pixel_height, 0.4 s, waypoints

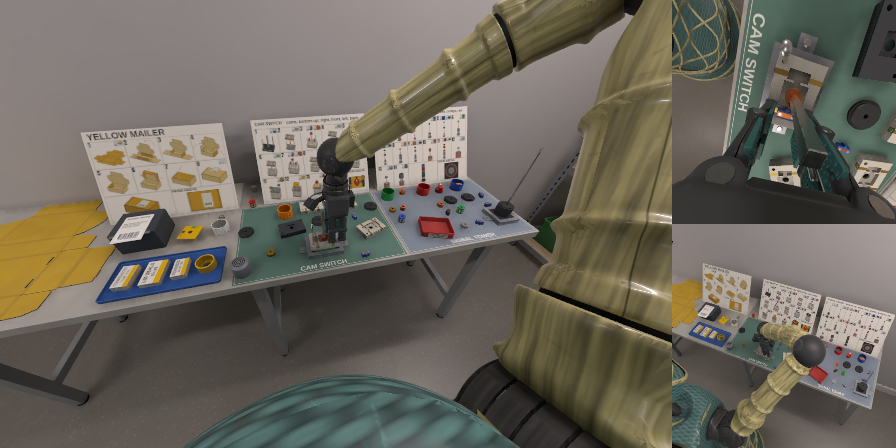R -2 457 482, 0 100 -1, -22 1 98, 31. Base. Camera 518, 0 66 75, 100 0 0

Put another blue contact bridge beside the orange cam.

R334198176500497500500
